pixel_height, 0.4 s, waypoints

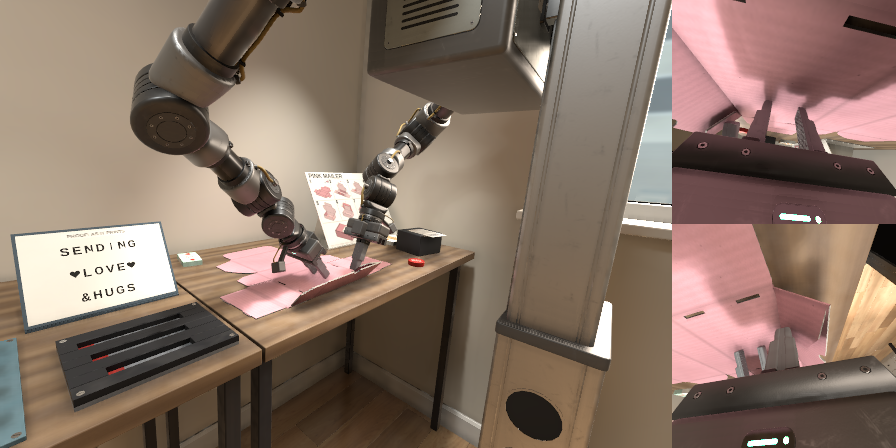R 64 259 782, -27 92 -29, 73 0 -69, 0. L -30 280 790, 45 76 48, -73 -1 69, 34. Base. Camera 299, 1 19 98, 100 -5 0

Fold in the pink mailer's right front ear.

R353261045500500500500 L319274007499500501501 B500500500
